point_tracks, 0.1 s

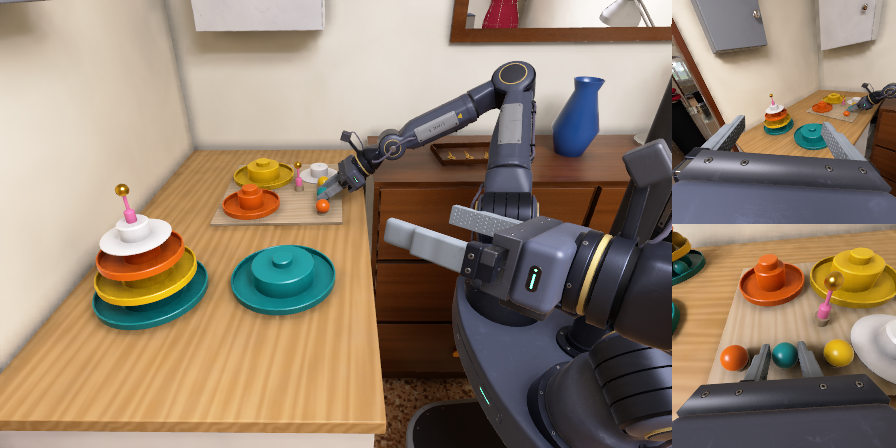R -37 -82 1094, -80 53 28, -4 -51 86, 38. L 93 0 383, -74 -28 62, 66 -13 74, 110. Base. Camera 526, -1 -86 -52
0: (357.3, 166.7, 1.060)
1: (321.2, 197.3, 1.069)
2: (321.0, 187.6, 1.119)
10: (573.7, 267.8, 0.309)
11: (463.6, 215.6, 0.431)
12: (395.4, 233.3, 0.335)
base: (0.000, 0.000, 0.000)

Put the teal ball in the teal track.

0: (357.3, 166.9, 1.060)
1: (321.3, 196.9, 1.072)
2: (321.1, 188.3, 1.116)
10: (573.8, 267.8, 0.309)
11: (463.7, 215.6, 0.431)
12: (395.5, 233.3, 0.335)
